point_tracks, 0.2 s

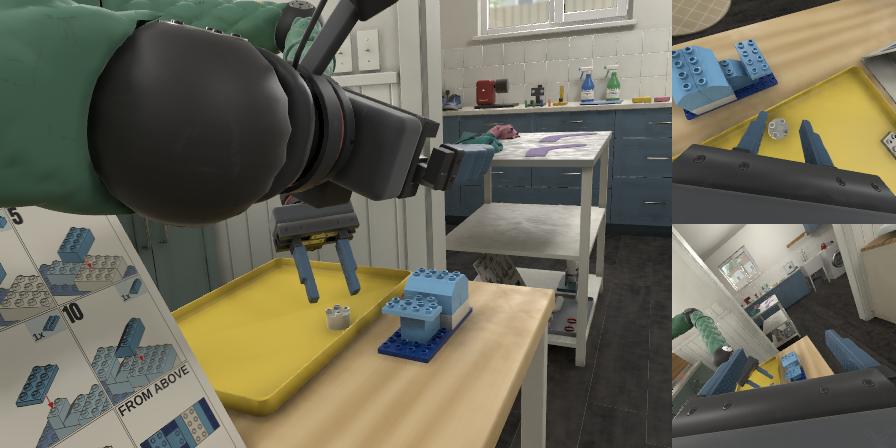R 52 -69 419, 56 -12 82, 78 40 -47, 110. L -4 83 732, 28 86 -42, -94 15 -32, 45. Base. Camera 314, -7 -97 -24
0: (308.4, 127.9, 0.320)
1: (335.8, 103.8, 0.450)
2: (484.1, 161.1, 0.388)
10: (308.2, 208.4, 0.782)
11: (308.1, 292.0, 0.722)
12: (355.4, 282.8, 0.742)
base: (0.000, 0.000, 0.000)

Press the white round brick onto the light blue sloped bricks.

0: (308.7, 127.9, 0.321)
1: (336.0, 103.9, 0.450)
2: (484.3, 161.0, 0.389)
10: (308.4, 208.5, 0.783)
11: (308.2, 291.9, 0.722)
12: (355.5, 282.7, 0.743)
